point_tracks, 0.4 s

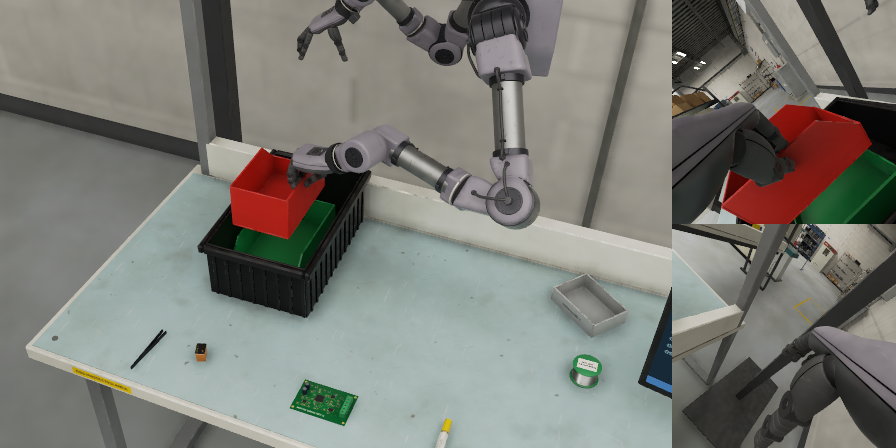R -35 -456 2255, 0 77 63, -99 -10 12, 96, tips 15 -12 123, 26 105 124, 5 106 125, -16 106 122, -40 102 103. L -70 -98 1884, -27 61 74, 78 59 -20, 0, tips 15 -40 124, 21 -54 126, 5 -52 124, -11 -49 122, -29 -50 108. Base. Camera 1370, 0 -77 -64
0: (321.6, 13.4, 2.179)
1: (343.2, 56.4, 2.248)
2: (301.0, 53.1, 2.262)
3: (0.015, -0.012, 0.123)
4: (0.026, 0.105, 0.124)
5: (0.005, 0.106, 0.125)
6: (-0.016, 0.106, 0.122)
7: (-0.040, 0.102, 0.103)
10: (317.7, 143.3, 1.795)
11: (307.5, 182.2, 1.882)
12: (300.7, 177.1, 1.886)
13: (0.015, -0.040, 0.124)
14: (0.021, -0.054, 0.126)
15: (0.005, -0.052, 0.124)
16: (-0.011, -0.049, 0.122)
17: (-0.029, -0.050, 0.108)
base: (0.000, 0.000, 0.000)

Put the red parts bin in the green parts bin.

0: (321.4, 13.1, 2.179)
1: (343.0, 56.2, 2.248)
2: (300.8, 52.8, 2.262)
10: (319.0, 158.1, 1.820)
11: (309.0, 195.7, 1.907)
12: (302.3, 190.6, 1.911)
13: (0.021, -0.080, 0.100)
14: (0.019, -0.027, 0.112)
15: (0.005, -0.041, 0.118)
16: (-0.010, -0.043, 0.118)
17: (-0.030, -0.050, 0.108)
